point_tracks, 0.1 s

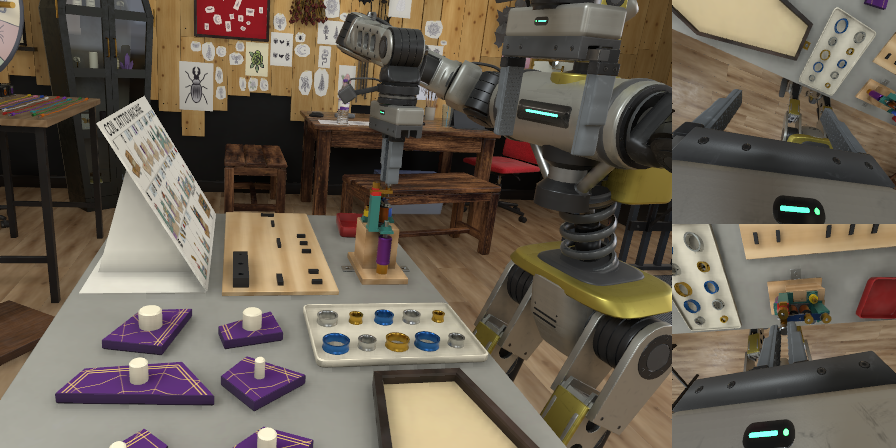R 92 -83 934, -7 95 30, -33 -31 89, 11. L 212 -94 562, -7 95 30, -35 -31 89, 110. Base. Camera 383, 7 -95 -30
0: (395.6, 103.5, 0.897)
1: (392.4, 176.6, 0.920)
2: (384.9, 172.5, 0.948)
10: (563.0, 7.5, 0.526)
11: (501.1, 122.7, 0.620)
12: (587.6, 142.7, 0.505)
base: (0.000, 0.000, 0.000)

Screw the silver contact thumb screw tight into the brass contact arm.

0: (395.5, 103.4, 0.898)
1: (388.5, 175.7, 0.924)
2: (388.8, 173.3, 0.943)
10: (563.2, 7.6, 0.526)
11: (501.3, 122.8, 0.620)
12: (587.9, 142.8, 0.505)
